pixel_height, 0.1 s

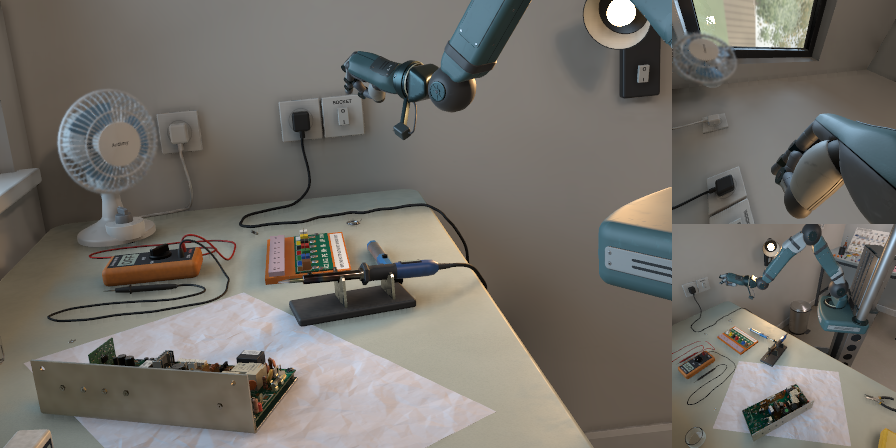R 12 178 1504, -35 40 84, -66 -75 8, 0, tips 21 44 80, 18 48 125, 6 44 74. Base. Camera 417, -2 27 96, 100 9 0

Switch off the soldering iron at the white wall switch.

R350087241499499500500t501501499i500500500m500500500
